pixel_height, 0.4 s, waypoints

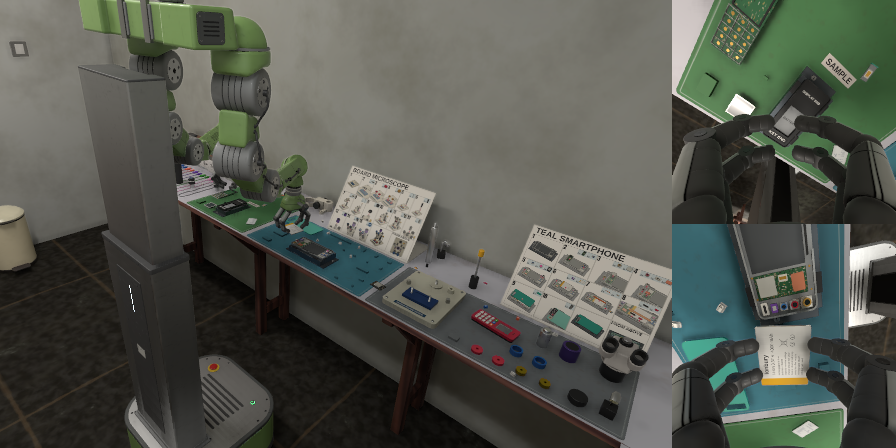R -117 748 1434, -1 100 1, -76 0 -65, 49, tips 19 -33 134, 18 32 134, -18 32 133, -18 -32 134. L -426 707 1705, 0 100 0, 100 0 -6, 19, tips 19 17 131, 18 -17 131, -18 -17 131, -18 17 131. Base. Camera 807, 3 45 89, 100 -7 0

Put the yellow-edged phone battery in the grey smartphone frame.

R310238061499482500486t500507497i500490497m500488496r500510497 L227187100500500500499t500499501i500501500m500500500r500500500 B500500500
